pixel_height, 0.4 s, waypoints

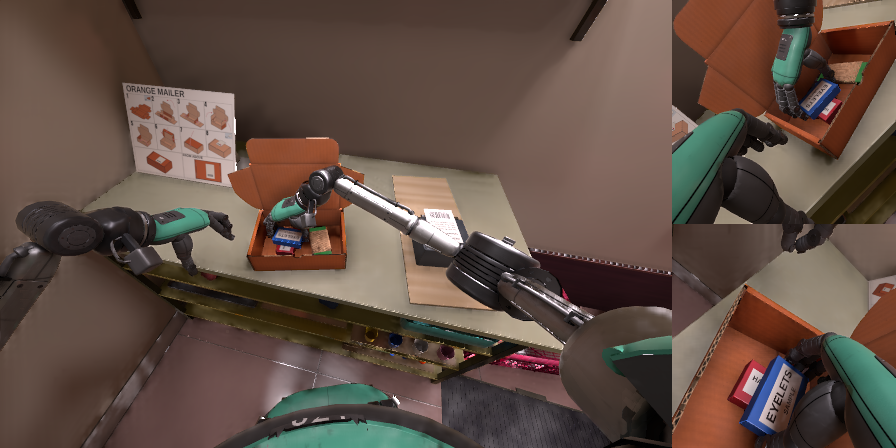R -124 483 387, -1 100 0, -99 -1 15, 76, tips 15 1 124, 21 92 126, 4 91 125, -12 90 121, -28 88 109. L -257 391 274, 3 100 7, -47 8 -88, 86, tips 15 5 125, 20 -93 128, 4 -99 125, -12 -100 121, -27 -98 106. Base. Head -7 44. Camera 520, 1 74 67, 100 -1 0

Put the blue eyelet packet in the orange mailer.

R287231058500500500511t500493500i500507500m500508500r500510500l500508498 L211249129500500500501t500500500i501493498m500500500r500500500l499499499 B500500500
